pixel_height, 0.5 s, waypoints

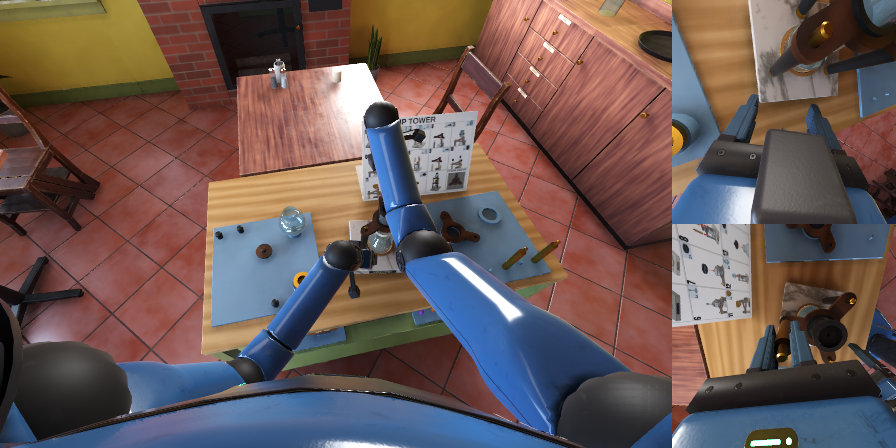R 153 632 570, 24 97 10, 37 0 -93, 21. L 76 787 387, 29 87 41, 95 -22 -21, 69. Base. Head 3 57. Camera 917, 0 84 54, 100 0 0

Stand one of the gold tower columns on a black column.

R387179272500500500479 L361257131 B500500500 E500500
